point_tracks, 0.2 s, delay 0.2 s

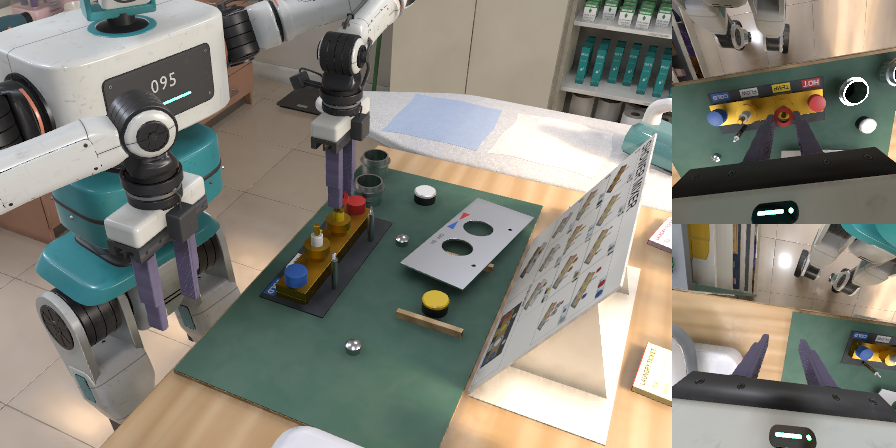R -211 104 877, -1 82 57, 44 -51 74, 56. L 9 -52 1189, 0 82 58, 44 -52 73, 35. Base. Camera 762, 0 -82 -57
0: (160.1, 227.3, 0.808)
1: (154.5, 320.7, 0.849)
2: (190.7, 285.5, 0.905)
10: (340.2, 132.6, 1.120)
11: (346.6, 186.0, 1.209)
12: (333.0, 201.0, 1.169)
base: (0.000, 0.000, 0.000)

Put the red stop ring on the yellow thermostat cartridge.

10: (339.9, 150.2, 1.139)
11: (342.1, 206.2, 1.216)
12: (337.2, 211.9, 1.201)
